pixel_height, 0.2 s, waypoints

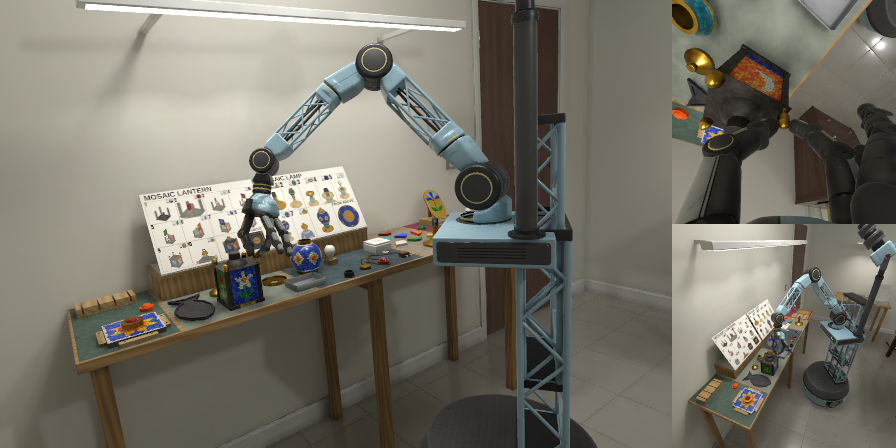R -282 331 1347, -17 94 -29, 90 2 -44, 12, tips 0 -19 176, 30 102 172, 0 16 178, -30 112 168. Base. Camera 502, -2 20 98, 100 9 0

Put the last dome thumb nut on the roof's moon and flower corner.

R255250166500500500488t500506498i500500500m500492497r500500499 B500500500
